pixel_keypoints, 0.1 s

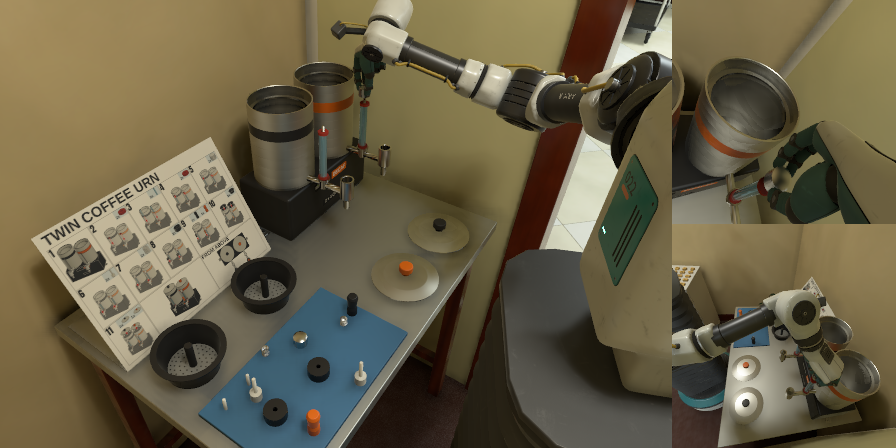R 68 -320 1184, 0 77 64, -23 -62 75, 19, tips 15 30 124, 24 64 125, 5 63 125, -10 43 56, -22 42 51. Base. Camera 833, 1 -77 -64

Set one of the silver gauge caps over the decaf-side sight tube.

R530225504529303508527297499t500519494i499493498m500487494r500500500l500500500 B500500500
